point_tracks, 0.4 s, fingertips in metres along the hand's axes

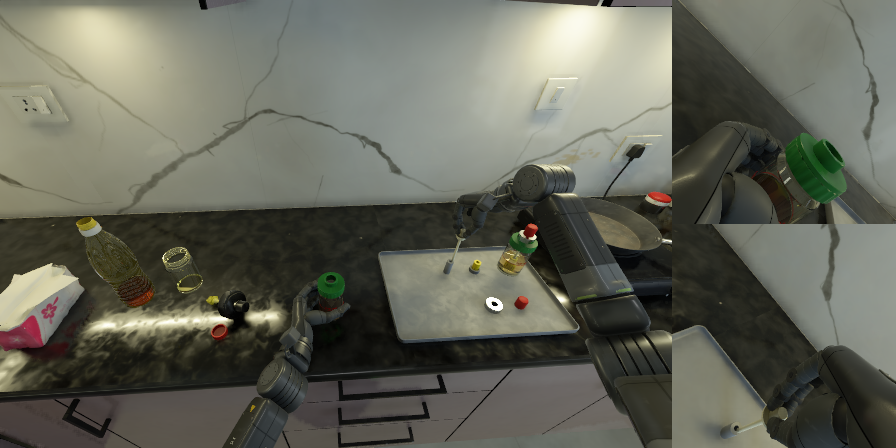R 319 17 700, 0 76 65, -39 -60 70, 4, tips 15 36 124, 24 54 126, 6 57 126, -9 40 60, -21 39 54. L -7 170 671, 78 -30 55, 62 50 -61, 71, tips 15 -4 124, 21 -90 126, 4 -90 125, -13 -90 122, -27 -90 109. Base. Head -3 40. Camera 625, 0 -77 -64
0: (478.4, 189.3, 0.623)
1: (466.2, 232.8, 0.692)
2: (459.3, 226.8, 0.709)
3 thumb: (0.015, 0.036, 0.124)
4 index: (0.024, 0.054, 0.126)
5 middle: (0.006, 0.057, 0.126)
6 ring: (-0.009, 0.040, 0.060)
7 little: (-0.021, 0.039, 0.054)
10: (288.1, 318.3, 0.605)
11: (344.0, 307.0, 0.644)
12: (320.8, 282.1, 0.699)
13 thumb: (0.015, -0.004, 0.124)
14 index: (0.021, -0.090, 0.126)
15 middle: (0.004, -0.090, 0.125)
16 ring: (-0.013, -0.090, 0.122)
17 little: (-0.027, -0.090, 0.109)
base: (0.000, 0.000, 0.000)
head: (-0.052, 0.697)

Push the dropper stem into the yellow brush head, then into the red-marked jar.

0: (507.2, 183.4, 0.617)
1: (491.3, 227.3, 0.688)
2: (485.1, 222.5, 0.702)
3 thumb: (0.016, 0.051, 0.119)
4 index: (0.023, 0.048, 0.123)
5 middle: (0.006, 0.050, 0.122)
6 ring: (-0.010, 0.041, 0.057)
7 little: (-0.021, 0.040, 0.052)
10: (288.3, 318.3, 0.605)
11: (344.2, 307.0, 0.643)
12: (321.0, 282.1, 0.699)
16 ring: (-0.013, -0.091, 0.122)
17 little: (-0.028, -0.091, 0.109)
head: (-0.050, 0.695)
